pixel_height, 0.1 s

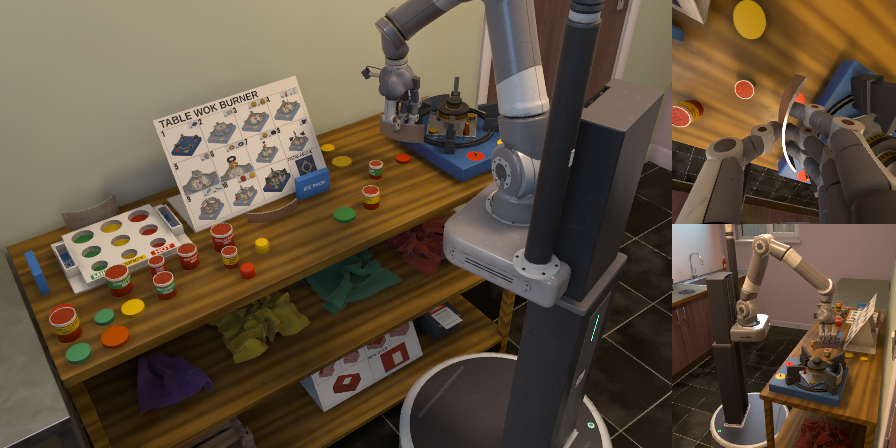R 141 861 1601, 6 100 8, 52 -10 85, 0, tips 0 -13 175, 30 12 178, 0 8 177, -30 13 178. Base. Camera 1010, -2 60 80, 100 4 0

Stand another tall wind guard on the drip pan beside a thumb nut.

R409116148502521499501t500524487i500484493m500489495r500487494 B500500500
